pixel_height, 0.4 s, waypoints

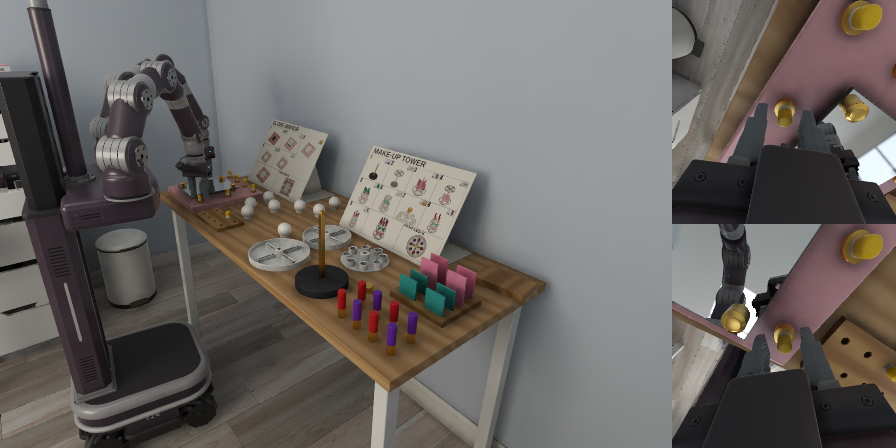R -510 540 1524, 0 100 0, 99 0 -14, 36. L -561 538 1778, 0 100 0, 86 0 -51, 36. Base. Camera 600, 0 40 92, 100 -1 0

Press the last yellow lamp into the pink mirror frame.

R200182111500510500500 L205166109500516500500 B500500500
